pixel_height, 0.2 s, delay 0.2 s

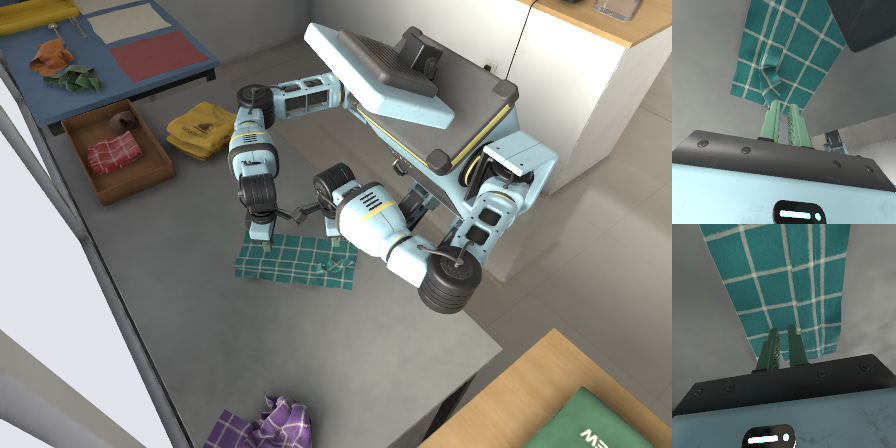R -176 910 709, -2 100 4, -9 4 -100, 13. L -1 860 687, 1 100 8, -8 -8 99, 13. Base. Camera 954, 0 76 65, 100 0 0

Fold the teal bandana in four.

R269243043500500500500 L335237094499499500500 B500500500
